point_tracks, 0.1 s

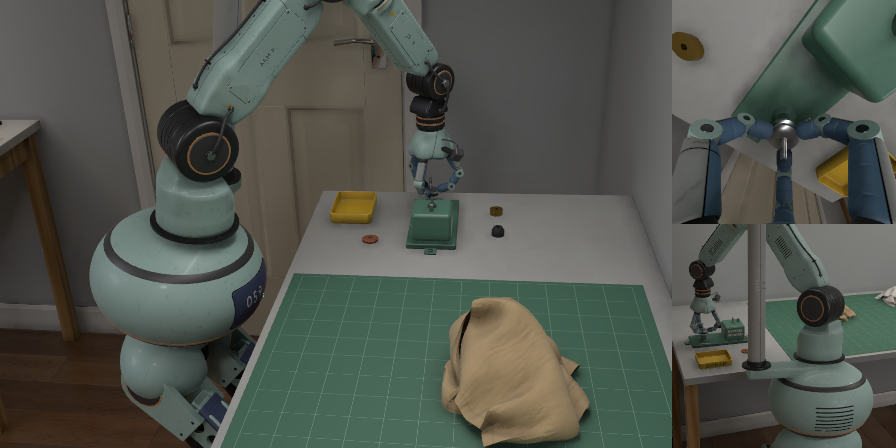R 205 -68 1762, 6 89 44, -100 6 1, 28, tips 0 -22 131, 19 12 131, -19 11 132. Base. Camera 1549, -5 -90 -44
0: (429.6, 139.3, 1.709)
1: (441.1, 191.0, 1.762)
2: (418.8, 192.4, 1.762)
3: (0.000, -0.022, 0.131)
4: (0.019, 0.012, 0.131)
5: (-0.019, 0.011, 0.132)
base: (0.000, 0.000, 0.000)

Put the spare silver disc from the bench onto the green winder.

0: (429.6, 140.7, 1.711)
1: (437.7, 192.5, 1.764)
2: (422.2, 193.4, 1.764)
3: (0.000, -0.017, 0.129)
4: (0.014, 0.009, 0.128)
5: (-0.014, 0.008, 0.128)
